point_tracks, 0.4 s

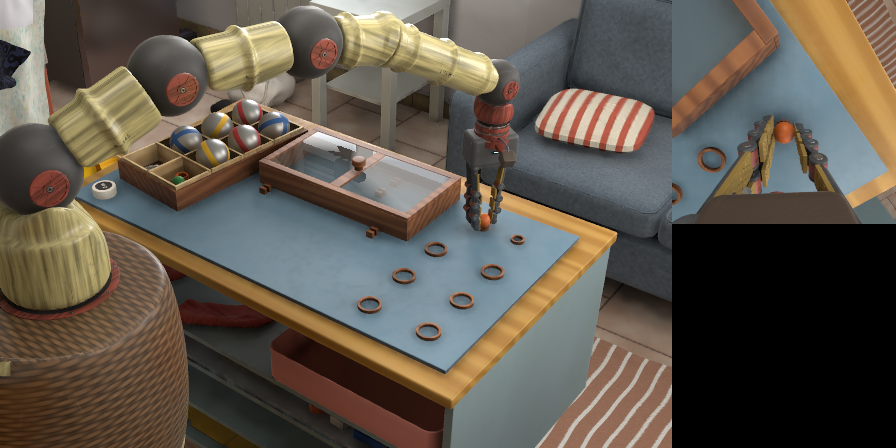R 284 -18 1882, 0 84 54, 96 -15 24, 27. Base. Camera 1045, 0 -84 -54
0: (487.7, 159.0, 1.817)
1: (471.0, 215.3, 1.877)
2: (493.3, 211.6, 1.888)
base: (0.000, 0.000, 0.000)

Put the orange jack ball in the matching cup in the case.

0: (487.2, 149.2, 1.807)
1: (471.8, 206.0, 1.867)
2: (491.4, 202.7, 1.877)
